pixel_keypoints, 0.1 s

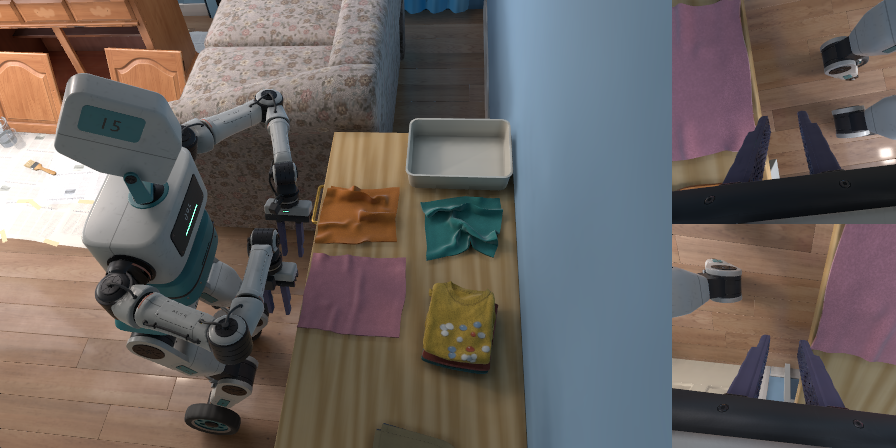R -157 234 1655, 8 75 66, 98 6 -19, 37. L -128 81 1765, 5 85 52, -98 -6 19, 37. Base. Camera 1493, -11 -60 -79

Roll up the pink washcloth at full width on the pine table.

R436580500433622500453625500 L453488500447538500465540500 B500500500
